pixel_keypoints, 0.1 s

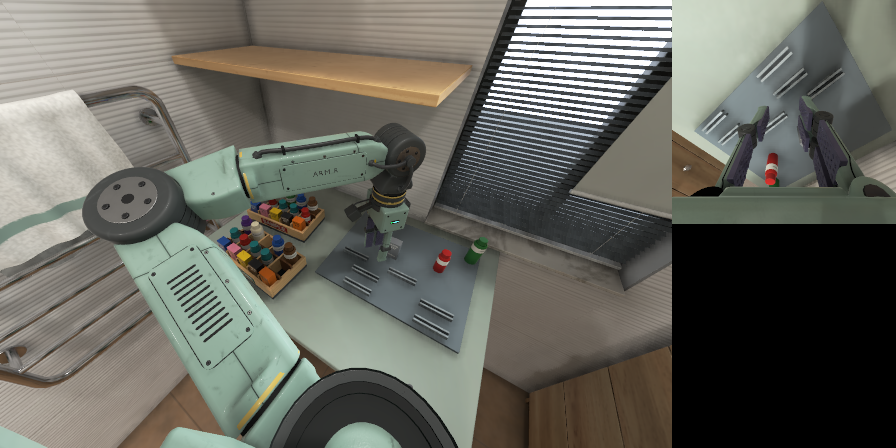R 100 56 540, 0 73 69, -28 -66 70, 38. Base. Camera 546, 0 -72 -69

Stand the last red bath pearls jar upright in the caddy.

R570474512567544514553519508 B500500500
